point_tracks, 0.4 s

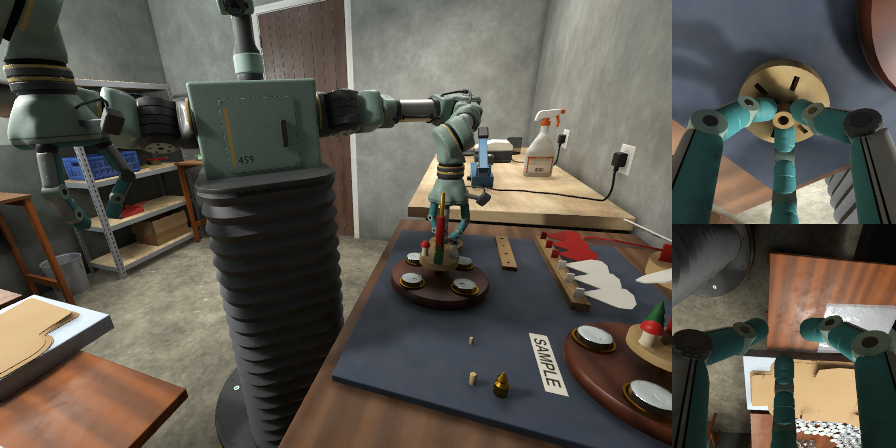R -335 -15 411, 6 94 35, -72 28 -63, 31, tips 0 -23 146, 20 12 147, -20 12 146. L 274 31 750, 6 94 35, -47 34 -81, 13, tips 0 15 146, 13 -7 146, -12 -6 146. Base. Camera 352, -6 -94 -35
0: (56.5, 119.6, 0.369)
1: (111.9, 207.7, 0.427)
2: (66.0, 217.2, 0.395)
3: (0.000, -0.023, 0.146)
4: (0.020, 0.012, 0.147)
5: (-0.020, 0.012, 0.146)
10: (448.2, 188.5, 0.708)
11: (443.7, 237.9, 0.736)
12: (446.1, 233.0, 0.763)
13: (0.000, 0.015, 0.146)
14: (0.013, -0.007, 0.146)
15: (-0.012, -0.006, 0.146)
base: (0.000, 0.000, 0.000)

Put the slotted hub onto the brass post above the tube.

0: (56.7, 119.5, 0.370)
1: (112.0, 207.6, 0.427)
2: (66.3, 217.1, 0.395)
4: (0.020, 0.012, 0.146)
5: (-0.021, 0.013, 0.147)
10: (453.9, 164.5, 0.667)
11: (449.3, 216.9, 0.700)
12: (450.7, 214.2, 0.716)
13: (0.000, 0.011, 0.144)
14: (0.006, -0.004, 0.143)
15: (-0.006, -0.003, 0.144)
